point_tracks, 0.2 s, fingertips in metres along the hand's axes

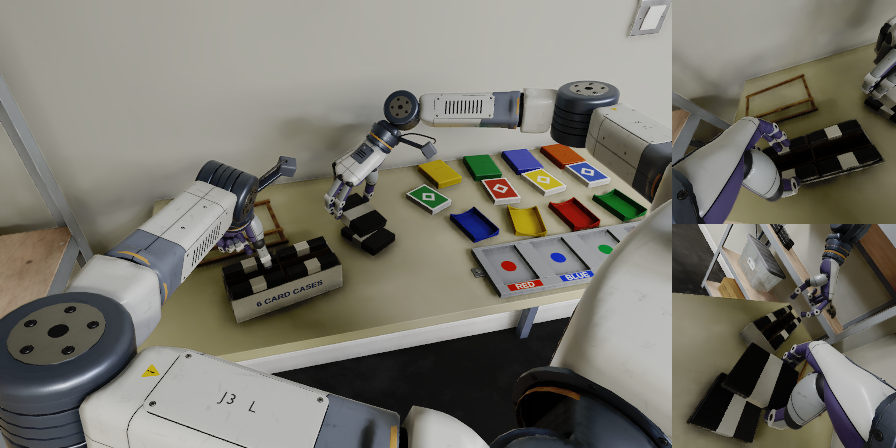R 31 -40 957, -16 73 66, -77 32 -54, 69, tips 15 4 124, 24 87 125, 6 88 125, -10 43 56, -22 42 51. L -140 53 809, 28 75 60, 55 38 -74, 47, tips 15 -16 125, 24 -77 126, 6 -77 125, -10 -40 64, -21 -39 59. Base. Camera 671, -3 -78 -63
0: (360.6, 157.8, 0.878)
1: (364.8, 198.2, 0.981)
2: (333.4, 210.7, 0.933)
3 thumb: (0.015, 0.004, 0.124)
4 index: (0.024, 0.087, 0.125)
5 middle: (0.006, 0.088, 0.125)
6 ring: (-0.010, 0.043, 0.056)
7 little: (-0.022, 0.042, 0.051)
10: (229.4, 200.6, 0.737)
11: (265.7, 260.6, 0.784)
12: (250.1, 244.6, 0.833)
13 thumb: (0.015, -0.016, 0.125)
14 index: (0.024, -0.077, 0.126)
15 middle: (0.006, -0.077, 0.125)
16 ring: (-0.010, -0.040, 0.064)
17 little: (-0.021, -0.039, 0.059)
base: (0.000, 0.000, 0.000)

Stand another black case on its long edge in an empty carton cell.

0: (362.9, 160.6, 0.858)
1: (358.2, 201.4, 0.960)
2: (329.7, 207.5, 0.921)
3 thumb: (0.016, 0.019, 0.124)
4 index: (0.023, 0.078, 0.125)
5 middle: (0.006, 0.081, 0.124)
7 little: (-0.021, 0.041, 0.051)
10: (224.6, 194.3, 0.742)
11: (271.2, 248.3, 0.786)
12: (253.4, 238.0, 0.836)
14 index: (0.024, -0.078, 0.126)
15 middle: (0.006, -0.078, 0.125)
16 ring: (-0.010, -0.040, 0.066)
17 little: (-0.021, -0.039, 0.058)
